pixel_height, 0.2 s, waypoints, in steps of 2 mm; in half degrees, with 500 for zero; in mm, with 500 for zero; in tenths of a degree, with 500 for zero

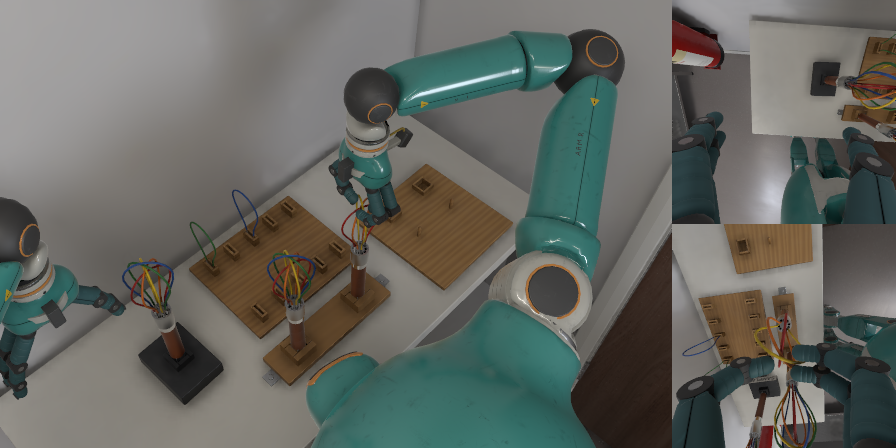R 37 866 686, -4 100 0, 65 2 -76, 16, tips 0 -18 130, 12 16 130, -12 13 130. L -337 802 421, -2 100 1, 70 1 72, 126, tips 0 75 145, 12 -74 147, -12 -74 147. Base. Camera 1155, 0 80 60, 100 0 0

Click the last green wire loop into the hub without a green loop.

R359203150500500500509t500497500i500504501m500506501 L065343176 B500500500
